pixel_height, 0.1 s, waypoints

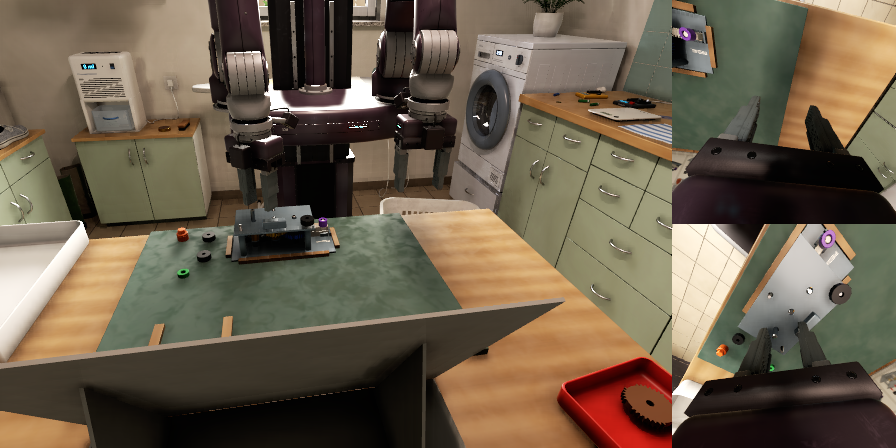R -140 328 668, 2 100 0, 86 -1 -51, 39. L 157 296 683, 0 100 0, 99 0 17, 65. Base. Camera 444, 0 49 87, 100 -1 0

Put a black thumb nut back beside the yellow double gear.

R215203096499400502501 L418181148 B501500500
